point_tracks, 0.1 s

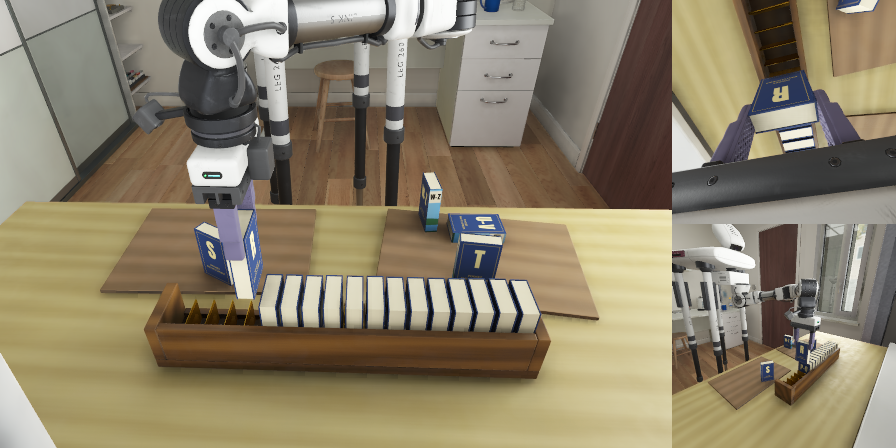R -111 8 532, 1 81 59, 5 -59 81, 60. Base. Camera 1259, -2 -81 -59
0: (224.0, 134.8, 0.462)
1: (232.2, 251.6, 0.500)
2: (247.1, 210.4, 0.564)
base: (0.000, 0.000, 0.000)

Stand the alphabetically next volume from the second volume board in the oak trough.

0: (225.9, 148.0, 0.470)
1: (234.3, 259.9, 0.511)
2: (247.9, 221.6, 0.570)
